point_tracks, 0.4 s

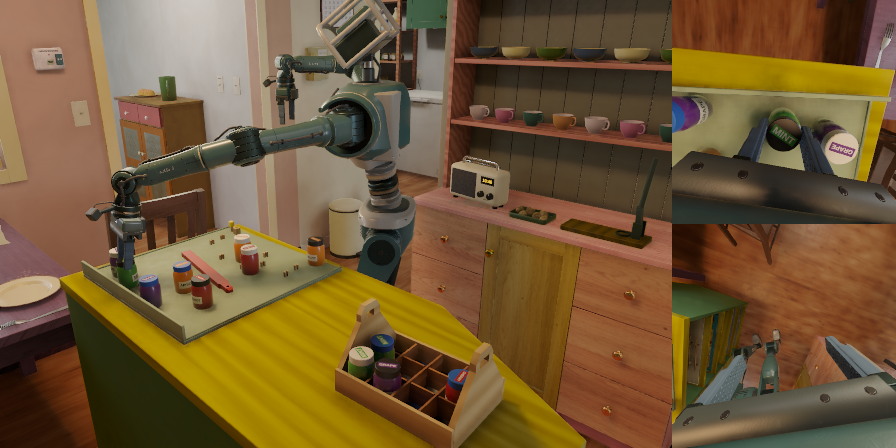R -189 -408 2058, 1 94 34, 22 -34 91, 110. L -538 95 1353, -13 96 24, -60 -27 76, 43. Base. Camera 624, -1 -94 -34
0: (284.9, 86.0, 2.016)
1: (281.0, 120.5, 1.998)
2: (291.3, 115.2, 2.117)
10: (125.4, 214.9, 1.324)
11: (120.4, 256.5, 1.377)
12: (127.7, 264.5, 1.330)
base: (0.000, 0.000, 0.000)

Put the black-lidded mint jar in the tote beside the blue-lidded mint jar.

0: (284.9, 86.0, 2.016)
1: (281.0, 120.6, 1.998)
2: (291.3, 115.3, 2.117)
10: (125.4, 196.8, 1.298)
11: (120.7, 240.7, 1.346)
12: (127.5, 246.7, 1.307)
